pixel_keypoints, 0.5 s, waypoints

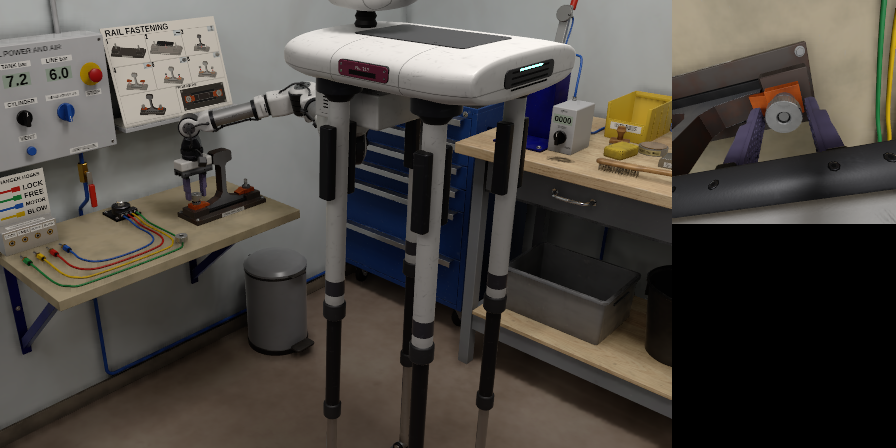R -443 -94 2175, 0 92 40, -71 29 -64, 44. Base. Camera 880, 0 -91 -41

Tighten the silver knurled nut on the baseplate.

R357400500364452498356457502 B500500500
